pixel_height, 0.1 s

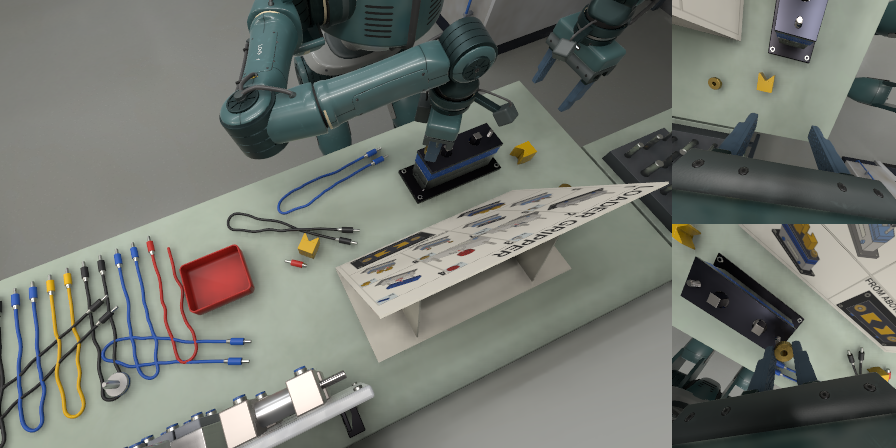R 161 532 390, 1 100 0, -28 0 -96, 24. L 405 520 512, 0 100 0, -40 0 92, 71. Base. Camera 667, -3 91 41, 100 4 0

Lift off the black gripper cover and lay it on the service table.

R425155133500516500476 L551089147 B500500500
